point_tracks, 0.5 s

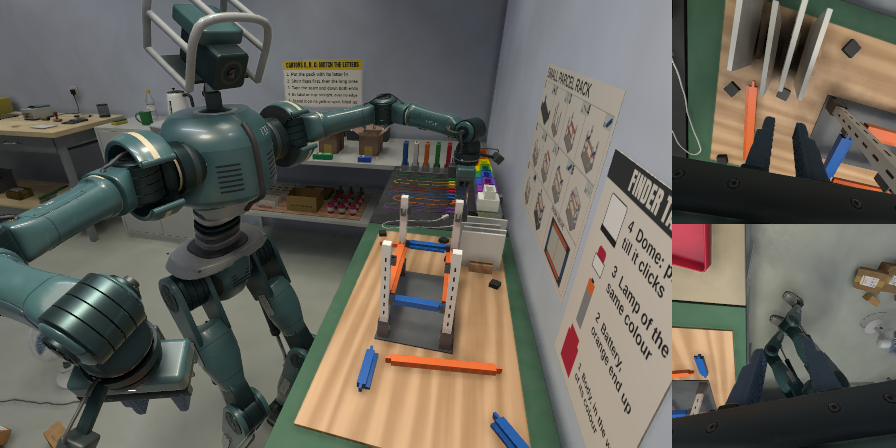R -219 224 475, -5 69 73, -99 3 -10, 41. L 358 -60 1086, 2 89 46, -25 45 -86, 22. Base. Camera 645, -3 -89 -45
0: (129.0, 360.3, 0.388)
1: (186.5, 398.6, 0.478)
2: (136.2, 402.2, 0.472)
10: (464.9, 161.8, 1.031)
11: (459.6, 204.9, 1.068)
12: (459.1, 199.2, 1.104)
base: (0.000, 0.000, 0.000)

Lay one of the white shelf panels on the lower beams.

0: (129.2, 360.4, 0.388)
1: (186.6, 398.6, 0.479)
2: (136.3, 402.3, 0.472)
10: (481.7, 173.9, 1.070)
11: (476.5, 215.1, 1.106)
12: (475.5, 209.2, 1.142)
